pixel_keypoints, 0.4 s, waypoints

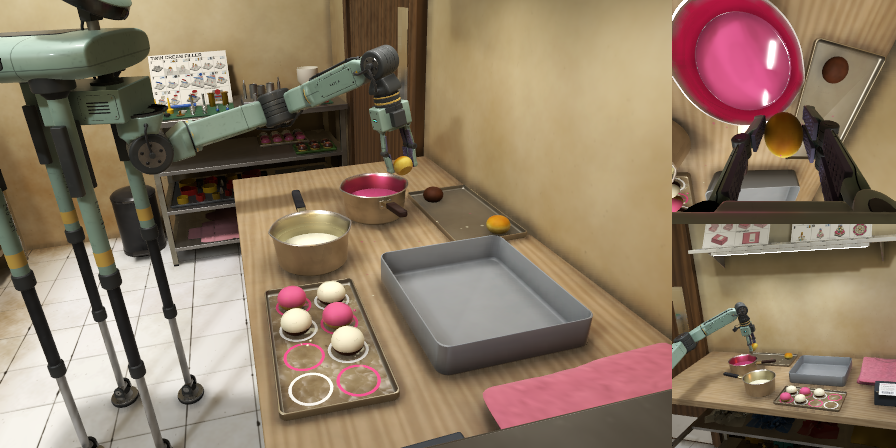R 160 -154 1238, 24 89 39, 89 -36 27, 47. Base. Camera 556, -5 -90 -43

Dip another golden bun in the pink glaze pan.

R528343512547412501553396522
